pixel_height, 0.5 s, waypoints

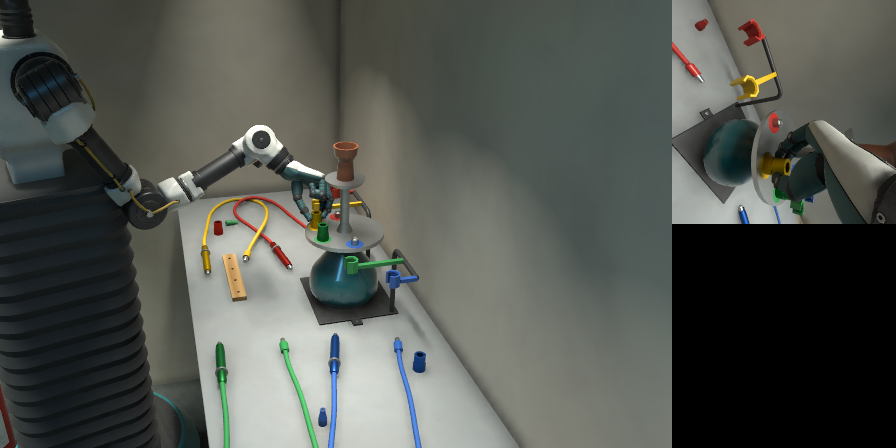R -42 700 1469, 23 84 -49, 91 -1 42, 17, tips 15 29 124, 24 61 125, 6 62 126, -10 42 56, -22 41 51. Base. Camera 922, 0 44 90, 100 -1 0

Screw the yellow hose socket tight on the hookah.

R314214222500471501510t500494500i500505500m500505500r501500500l500499501 B500500500
